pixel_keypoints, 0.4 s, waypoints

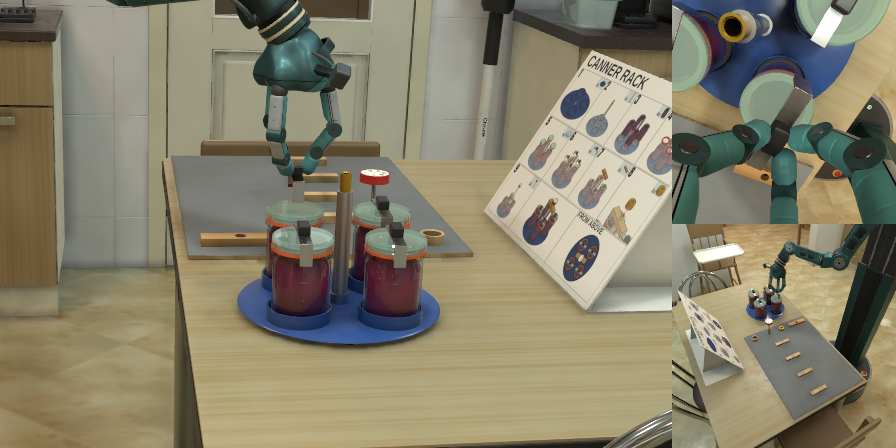R -55 -77 1365, -5 95 30, -99 -2 -12, 12, tips 0 -19 154, 10 6 153, -10 6 154. Base. Camera 509, 5 -95 -30

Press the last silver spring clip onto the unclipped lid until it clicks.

R460291506464435506448435507t500517492i491495495m508495496 B500500500
